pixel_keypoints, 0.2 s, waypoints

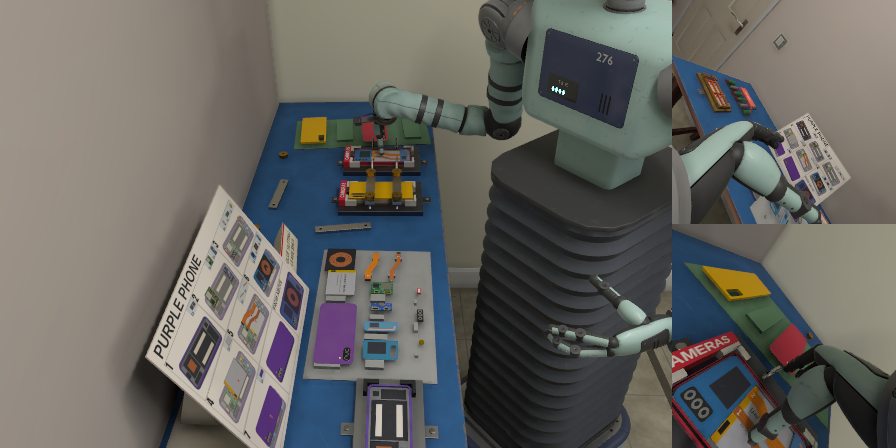R 122 -226 1697, 7 79 60, -4 -60 80, 54, tips 13 -7 104, 13 82 106, 6 38 53. L 318 109 808, -69 -45 57, 69 -64 33, 81, tips 13 10 103, 18 -89 104, 3 -89 105. Base. Camera 1688, -5 -81 -59

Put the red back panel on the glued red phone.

R541314510547382508537362511t500499500i500505499m500499506 L826696501757582501715659501 B500500500
